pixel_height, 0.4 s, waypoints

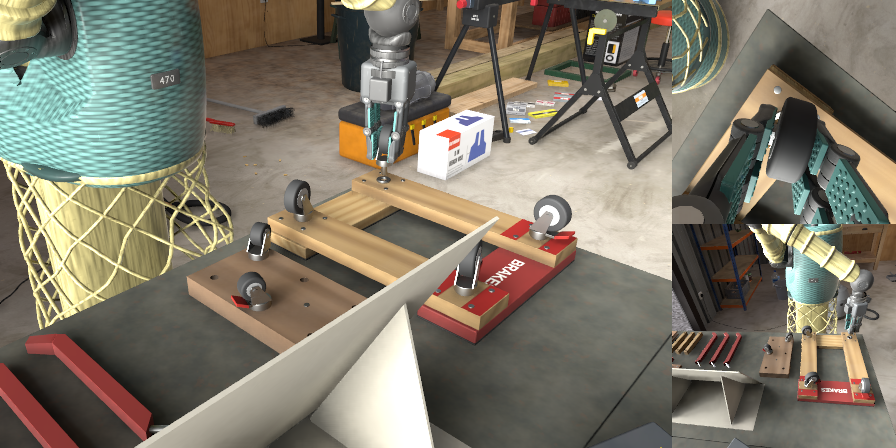R 85 402 1049, -1 100 0, 92 1 -40, 24. Base. Camera 509, 0 47 88, 100 0 0

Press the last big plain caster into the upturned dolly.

R384157086500500500476 B500500500
